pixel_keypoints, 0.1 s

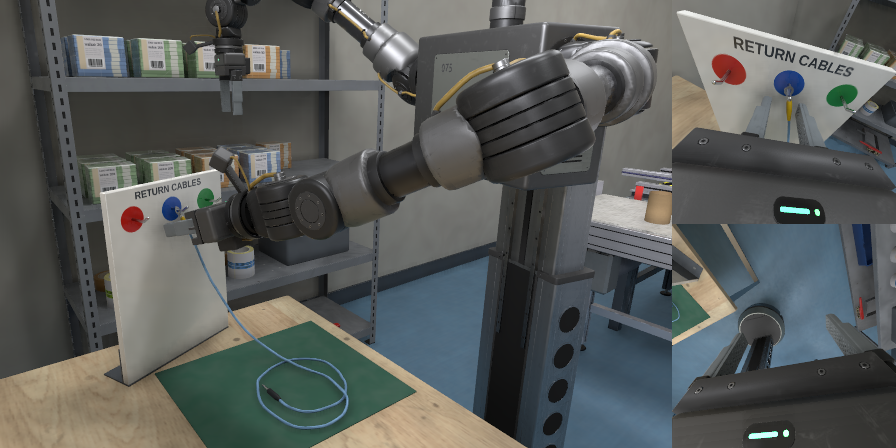R -245 -271 1149, -1 96 28, -41 -26 87, 110. L -235 3 757, -83 12 55, 51 -24 83, 35. Base. Camera 451, 1 -96 -28

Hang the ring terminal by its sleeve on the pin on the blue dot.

R393246500 L410488493 B500500500
